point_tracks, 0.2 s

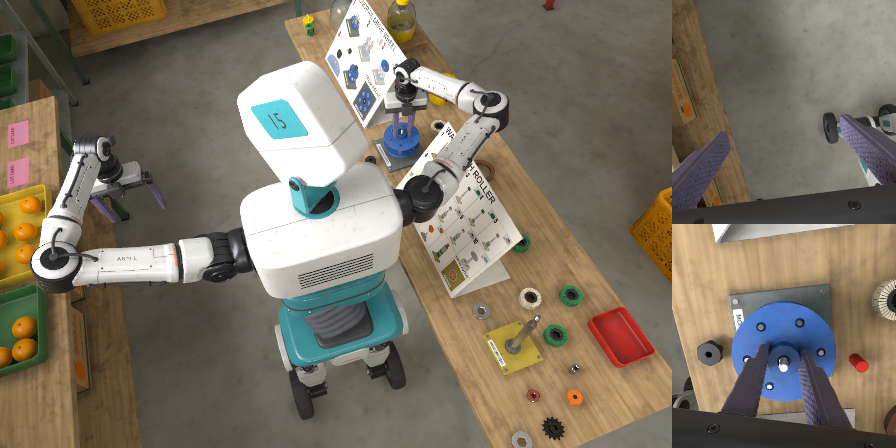R 222 -307 1601, 5 53 85, 99 -10 0, 35. L -548 -38 1317, 5 52 85, 96 -27 11, 128. Base. Camera 1313, -5 -52 -85
0: (403.7, 105.3, 1.499)
1: (393.1, 132.5, 1.601)
2: (409.3, 130.8, 1.601)
10: (117.8, 183.6, 1.215)
11: (163.5, 202.0, 1.326)
12: (110.0, 216.6, 1.309)
base: (0.000, 0.000, 0.000)

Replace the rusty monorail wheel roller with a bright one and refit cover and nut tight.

0: (403.9, 103.8, 1.493)
1: (394.7, 131.0, 1.595)
2: (407.9, 129.6, 1.595)
